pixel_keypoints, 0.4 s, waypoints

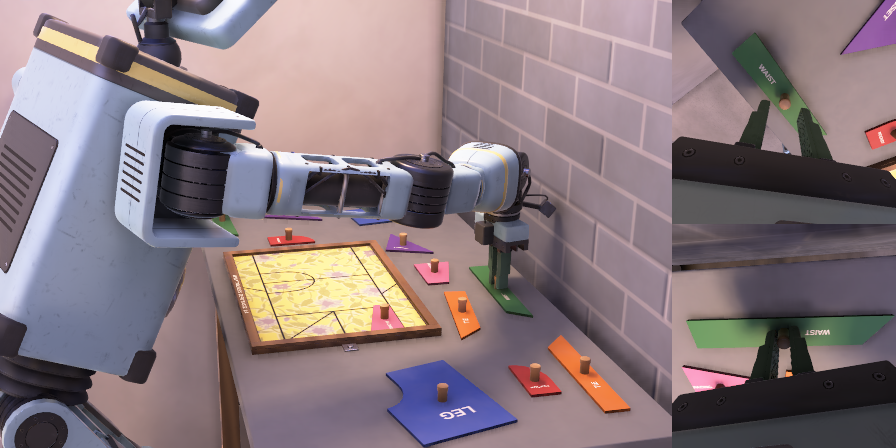R 296 101 1765, 1 94 33, 37 30 -88, 14. L -252 -59 2122, 0 94 33, 84 18 -52, 34. Base. Camera 696, 0 -95 -33

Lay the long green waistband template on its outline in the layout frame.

R652453488645545484652551492 L383379500 B500500500
